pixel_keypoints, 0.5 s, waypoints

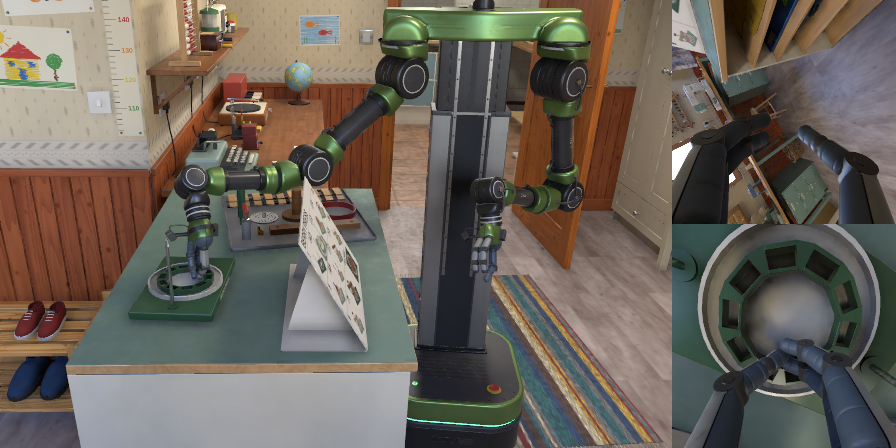R -353 127 1572, -10 92 37, -52 -37 77, 0, tips 0 -3 144, 12 5 146, -12 4 145. L 402 131 1660, -28 84 -47, 52 54 66, 30, tips 0 24 145, 12 -23 146, -12 -23 146. Base. Camera 790, 2 -92 -39

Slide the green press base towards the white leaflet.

R388503523391567524388563524t500500500i500499499m500502501 L654515501650577502642561499t500500500i500500500m500500500 B499501500
